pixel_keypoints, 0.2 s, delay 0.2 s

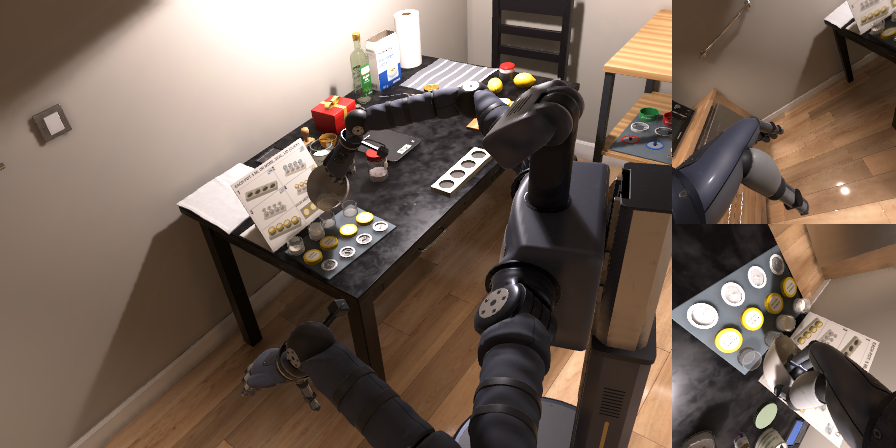R 26 -146 1763, 10 21 97, -62 77 -10, 0, tips 15 39 124, 22 56 125, 5 50 126, -13 49 122, -27 52 109. L -87 297 1026, 15 78 61, 84 23 -49, 96, tips 15 12 123, 21 -106 124, 4 -106 125, -13 -107 122, -28 -104 102. Base. Camera 1875, -15 -78 -61

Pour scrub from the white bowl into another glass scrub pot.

R504409499511421500505432499t496525488i499487494m500494497r501497499l501496498 L436684500 B500500500
